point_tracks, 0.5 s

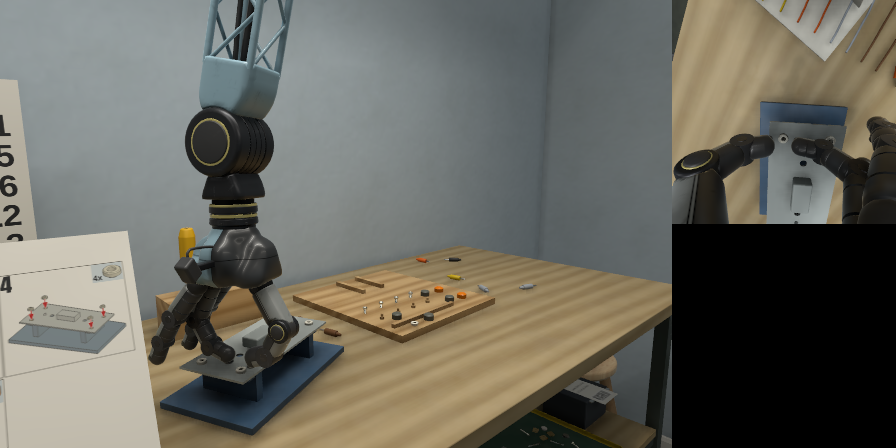R -124 177 626, 2 99 10, -90 -3 43, 19, tips 0 -24 158, 30 111 167, 0 19 160, -30 111 168. Camera 349, -2 -99 -17
0: (235.0, 268.6, 0.613)
1: (251.3, 362.6, 0.617)
2: (226.3, 358.0, 0.634)
3: (0.000, -0.024, 0.158)
4: (0.030, 0.111, 0.167)
5: (0.000, 0.019, 0.160)
6: (-0.030, 0.111, 0.168)

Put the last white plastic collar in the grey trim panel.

0: (288.9, 228.7, 0.661)
1: (298.1, 316.7, 0.665)
2: (280.5, 311.0, 0.689)
3: (0.000, -0.021, 0.158)
4: (0.030, 0.124, 0.158)
5: (0.000, 0.018, 0.160)
6: (-0.030, 0.124, 0.158)
